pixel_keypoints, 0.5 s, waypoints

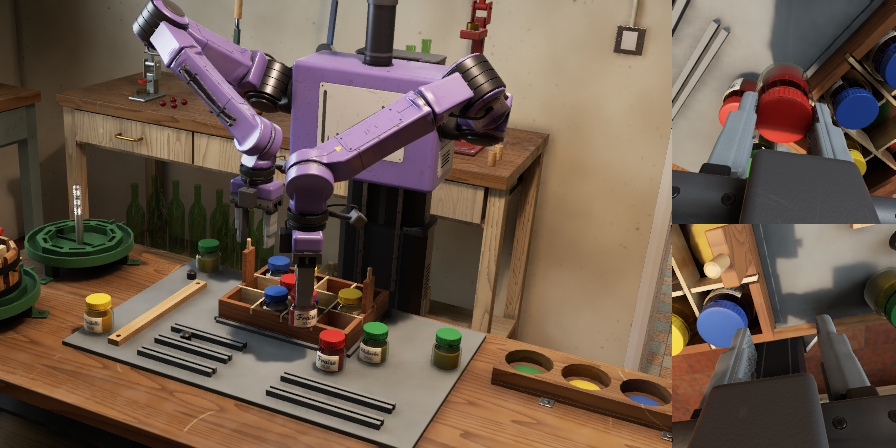R -162 28 1753, -6 93 36, -91 -20 37, 51. L -56 117 1497, -6 93 36, -8 -36 93, 43. Base. Camera 789, 6 -93 -36

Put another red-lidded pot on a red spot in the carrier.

R374421536390509534357498535 L505488533496573528507592537 B500500500
